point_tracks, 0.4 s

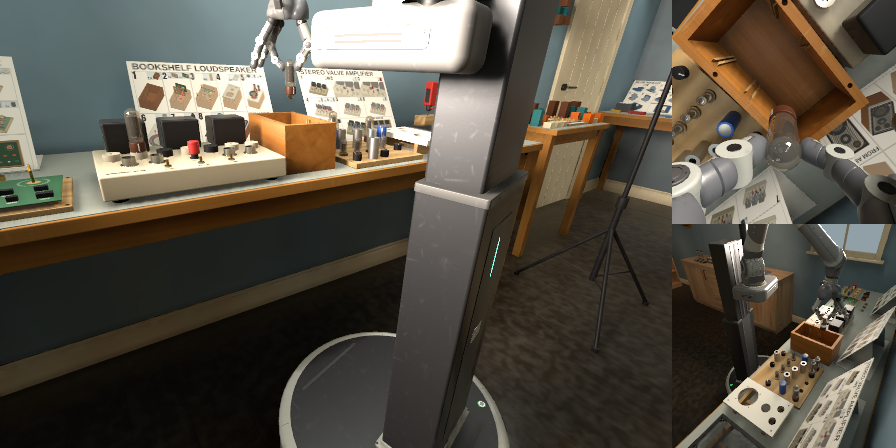R -135 -466 1012, -3 91 41, -98 -12 18, 24, tips 0 -25 175, 30 98 176, 0 22 177, -30 104 172. Base. Camera 1086, 4 -91 -41
0: (287.6, 14.2, 0.963)
1: (295.8, 62.4, 1.008)
2: (281.4, 61.9, 1.016)
3: (0.000, -0.025, 0.175)
4: (0.030, 0.098, 0.176)
5: (0.000, 0.022, 0.177)
6: (-0.030, 0.104, 0.172)
base: (0.000, 0.000, 0.000)

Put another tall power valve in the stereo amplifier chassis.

0: (239.6, 2.9, 0.869)
1: (248.5, 56.4, 0.915)
2: (238.2, 56.1, 0.921)
3: (0.000, -0.004, 0.167)
4: (0.030, 0.095, 0.177)
5: (0.000, -0.011, 0.162)
6: (-0.030, 0.100, 0.174)
